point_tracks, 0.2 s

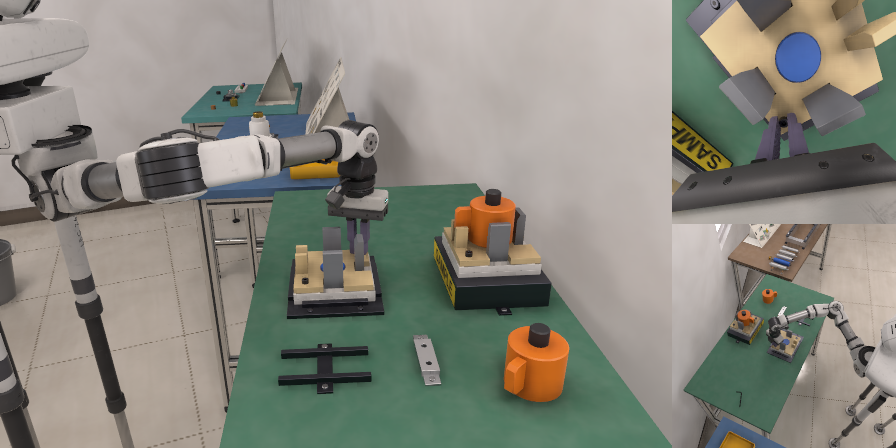R 46 47 1126, 3 91 41, -95 -10 31, 12. Base. Camera 559, -4 -91 -41
0: (356.8, 190.7, 1.078)
1: (365.4, 247.1, 1.122)
2: (350.3, 245.4, 1.131)
base: (0.000, 0.000, 0.000)

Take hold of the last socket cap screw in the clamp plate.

0: (356.4, 190.9, 1.077)
1: (367.1, 249.3, 1.112)
2: (347.9, 243.8, 1.138)
